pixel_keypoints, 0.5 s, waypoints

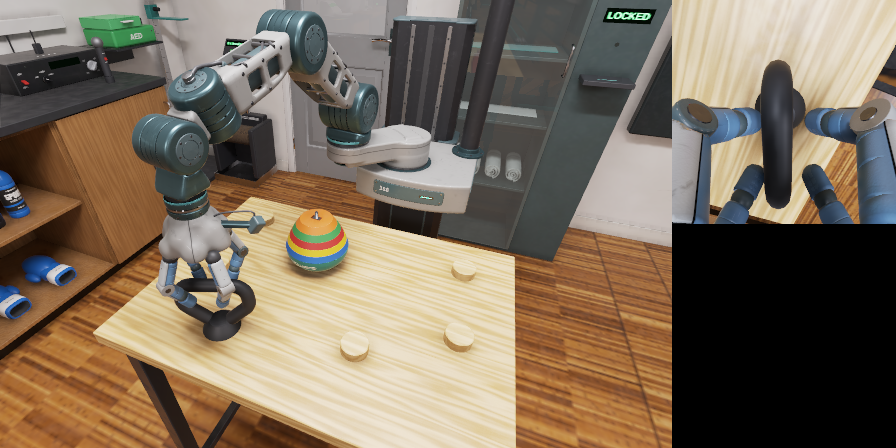R -217 109 621, -1 82 58, -72 40 -57, 56, tips 0 -38 158, 37 0 158, 0 37 157, -38 0 158. Base. Camera 558, 0 -82 -58

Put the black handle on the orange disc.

R360506509393574505357604511t500507500i494500500m500494500r507500500 B500500500
